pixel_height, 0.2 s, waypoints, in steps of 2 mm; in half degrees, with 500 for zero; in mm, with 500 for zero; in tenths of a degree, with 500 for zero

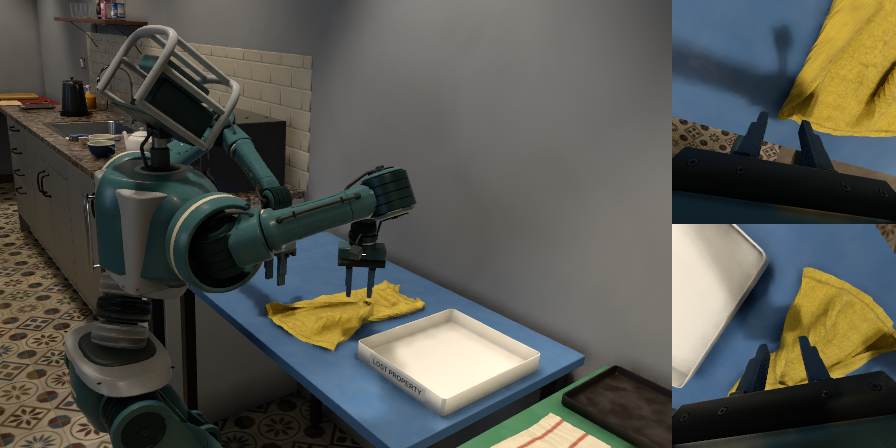R 85 590 1300, -1 100 1, -100 -1 0, 38. L -127 609 1408, -1 100 1, 67 1 -74, 40. Base. Camera 1507, 2 31 95, 100 -5 0

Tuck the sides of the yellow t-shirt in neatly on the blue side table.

R353295457500516501500 L273278448500502500500 B500500500
